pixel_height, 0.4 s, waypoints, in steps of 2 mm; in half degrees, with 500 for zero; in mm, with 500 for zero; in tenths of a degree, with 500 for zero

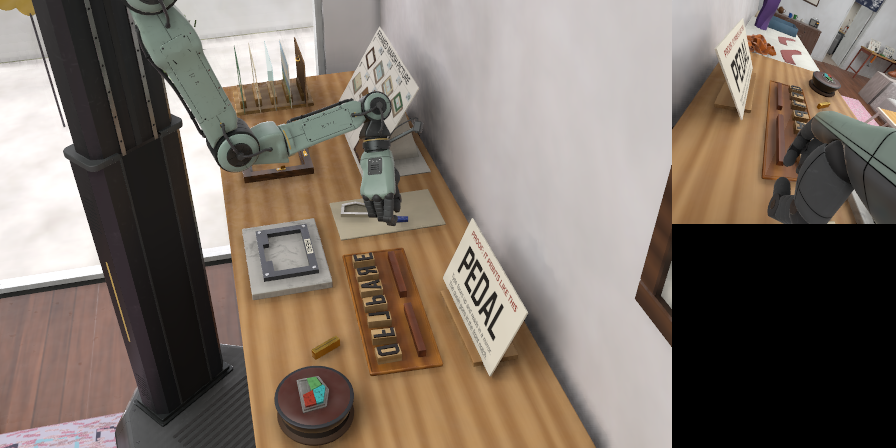R 96 1054 1409, 24 97 1, -23 7 -97, 8, tips 22 37 129, 23 76 130, 8 52 89, -14 48 79. Base. Camera 1979, -3 60 80, 100 4 0

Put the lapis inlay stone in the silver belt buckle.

R398208447497481522501t500500500i500500500m500500500r500500500 B500500500
